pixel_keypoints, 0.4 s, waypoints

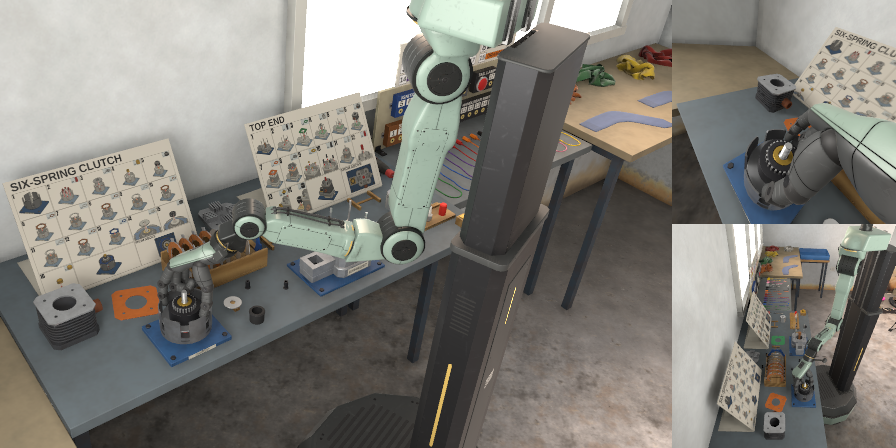R -341 183 1587, -15 95 28, -93 -23 28, 54, tips 22 8 149, 20 110 149, 8 52 89, -13 49 80. Base. Camera 1178, 8 -81 -58

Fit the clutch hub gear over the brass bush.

R355531492361611494340601490t499516499i501481501m500500497r500500496 B500500500
